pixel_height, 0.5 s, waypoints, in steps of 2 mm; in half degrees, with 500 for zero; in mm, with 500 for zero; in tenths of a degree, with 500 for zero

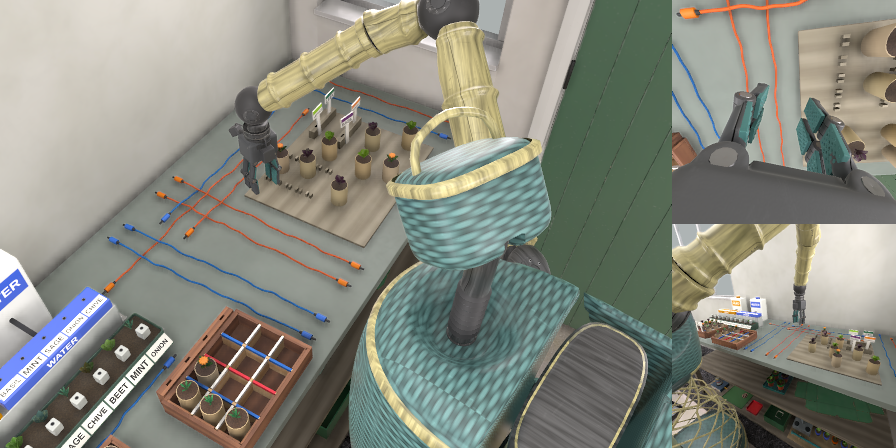R -181 1113 1147, 0 100 -1, 79 0 61, 49. Base. Camera 2060, 0 75 67, 100 -1 0

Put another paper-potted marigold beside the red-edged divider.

R278131473501513500500 B500500500
